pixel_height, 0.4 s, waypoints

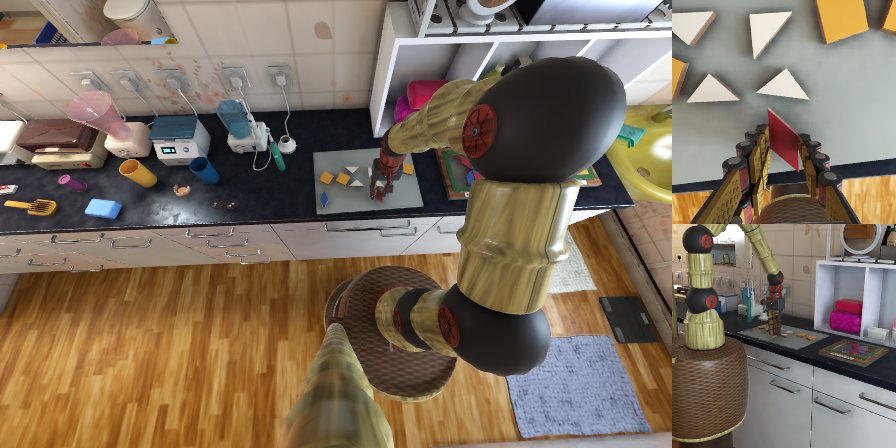R 165 760 423, 0 100 0, 100 0 -1, 31. Camera 812, 0 93 36, 100 0 0

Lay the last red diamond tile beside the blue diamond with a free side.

R407181071500552500496
